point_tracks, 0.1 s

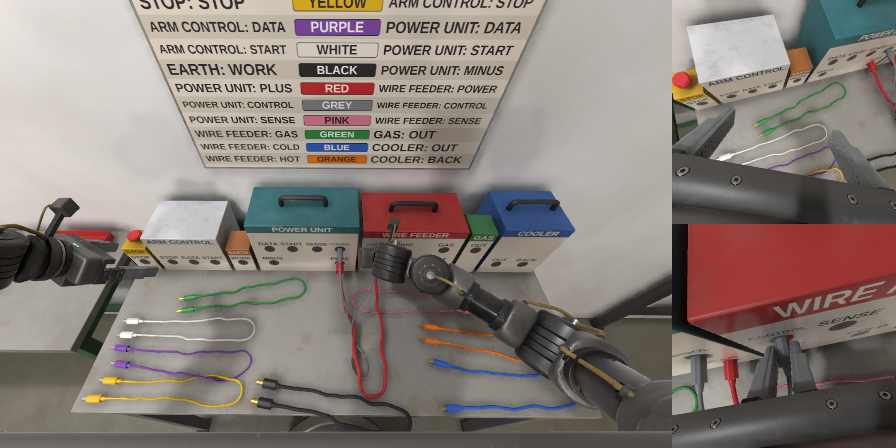R 116 84 811, 1 2 100, 100 1 -1, 15. L -416 70 591, 28 12 95, 88 37 -30, 110. Base. Head 0 51. Camera 820, 0 -62 -78
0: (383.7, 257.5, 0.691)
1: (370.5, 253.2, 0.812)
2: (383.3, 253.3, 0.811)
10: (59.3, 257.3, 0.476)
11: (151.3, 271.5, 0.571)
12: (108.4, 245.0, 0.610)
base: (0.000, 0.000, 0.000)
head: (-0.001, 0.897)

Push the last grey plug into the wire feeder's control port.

0: (383.8, 257.4, 0.692)
1: (367.5, 252.9, 0.812)
2: (386.0, 253.0, 0.812)
10: (59.6, 256.9, 0.477)
11: (151.4, 271.2, 0.572)
12: (108.5, 244.8, 0.611)
head: (-0.001, 0.896)
